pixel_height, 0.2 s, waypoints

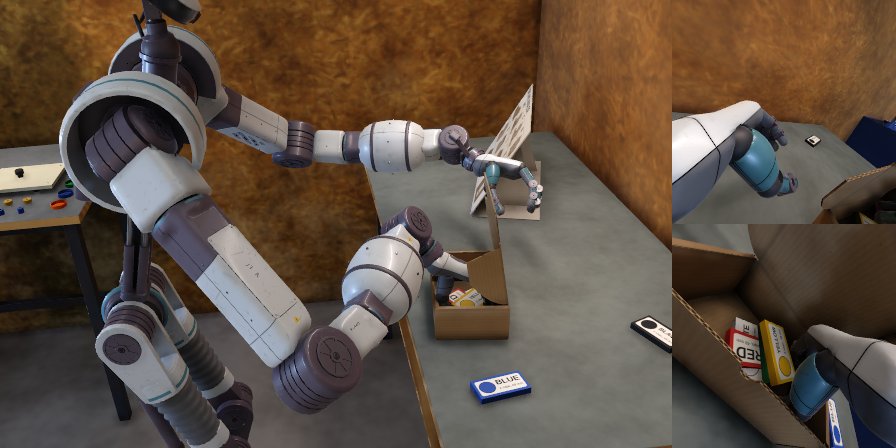R 226 922 1247, 5 95 -30, 100 -4 4, 49, tips 19 24 153, 28 95 155, 6 92 154. L 388 795 1537, 4 56 -83, -98 17 7, 53, tips 22 -21 153, 29 -95 154, 6 -95 155. Base. Camera 946, -3 47 88, 100 7 0

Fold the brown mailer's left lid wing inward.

R466326009500499501498t502501500i502497500m500500500 L516210149501500501499t500499500i501499501m500500500 B500500499
